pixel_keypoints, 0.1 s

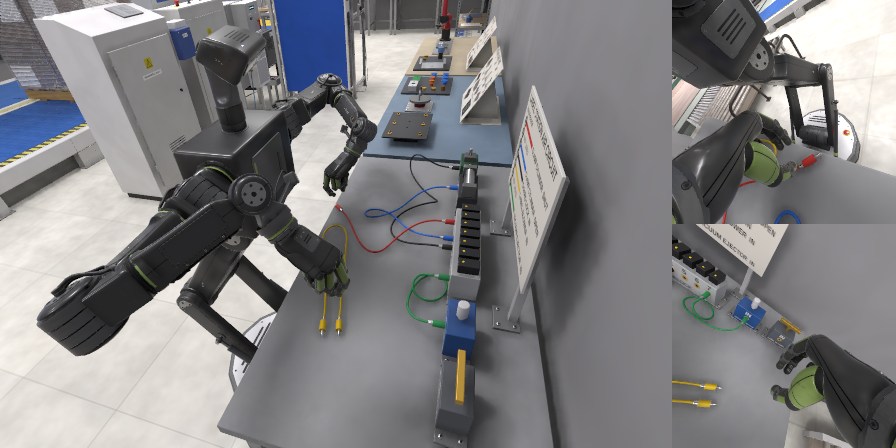R -22 115 676, 7 79 61, 93 17 -33, 24, tips 16 27 124, 24 66 125, 6 66 125, -10 40 66, -21 39 59. L 6 -115 1230, 7 79 61, 88 -34 34, 24, tips 15 -27 124, 23 -66 125, 6 -66 125, -10 -40 66, -22 -39 59. Base. Camera 749, -8 -79 -61

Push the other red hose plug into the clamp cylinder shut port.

R481517500478586499498593501t500500500i500500500m501501500r500500500l500500500 L498404503506447503495452503t499500500m500500500r500500500l500500500 B500500500
